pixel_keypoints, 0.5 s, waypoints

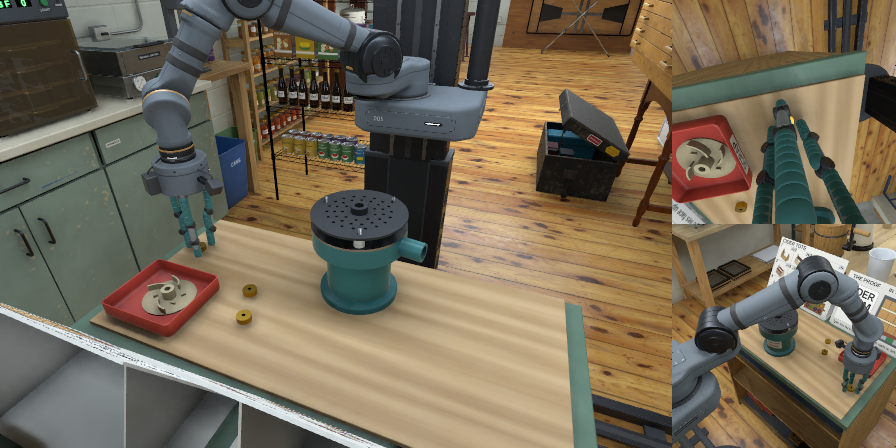R -295 42 871, 2 85 53, -15 -52 84, 38. Base. Camera 1334, -2 -85 -52

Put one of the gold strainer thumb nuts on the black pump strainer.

R352456502362537512365522492 B500500500
